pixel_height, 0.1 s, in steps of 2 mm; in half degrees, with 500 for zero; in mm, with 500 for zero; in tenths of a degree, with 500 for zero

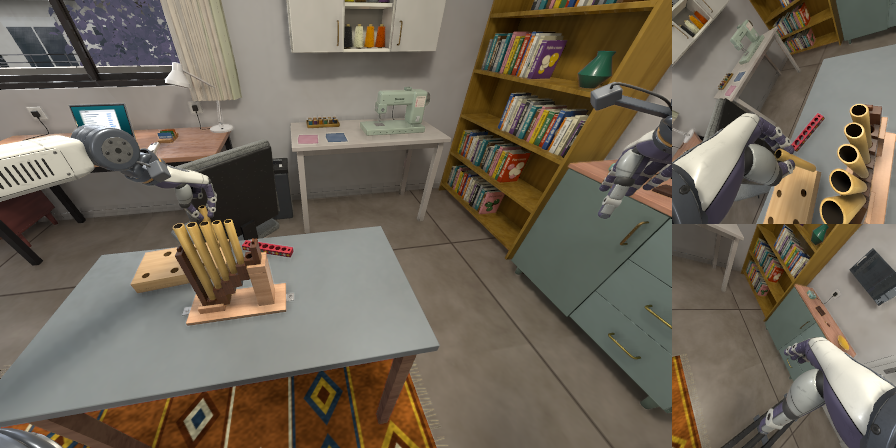R 496 240 384, 0 100 0, 69 0 72, 96, tips 15 -12 123, 21 106 124, 4 106 125, -13 107 122, -28 104 102. L -321 350 490, 0 100 0, -51 0 -86, 7, tips 15 -35 124, 24 -56 125, 6 -58 125, -10 -43 56, -22 -42 51. Base. Camera 1360, 0 61 79, 100 0 0

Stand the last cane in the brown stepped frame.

R607197560 L218208517500479499493t501485495i498507497m500508496r500501499l501500500 B500500500
